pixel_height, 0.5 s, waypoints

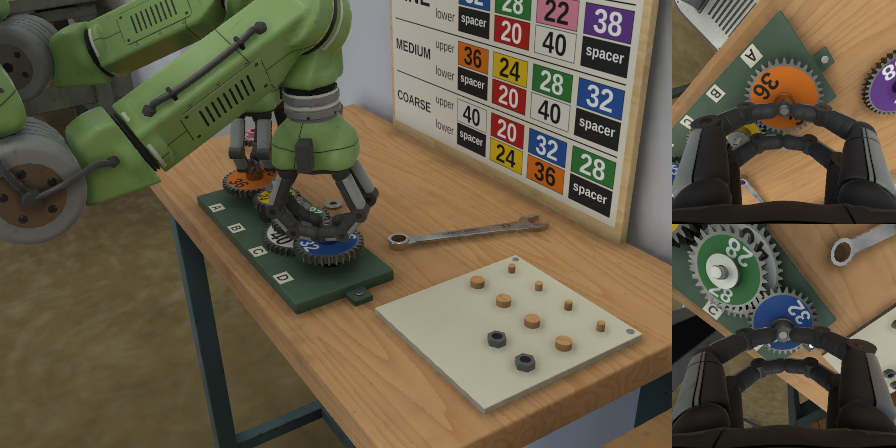R -41 404 733, 0 100 0, 97 0 -23, 11, tips 19 -14 130, 18 13 131, -18 6 128, -18 -6 128. L -127 404 945, 0 100 1, 22 -1 98, 11, tips 19 13 130, 18 -14 131, -18 -6 128, -18 6 128. Base. Camera 466, -3 47 88, 100 7 0

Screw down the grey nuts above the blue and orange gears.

R324236061500487500502t500498500i500501500m500501500r500499500 L263168061499527499489t499482489i501528479m500519486r500481486 B499500500
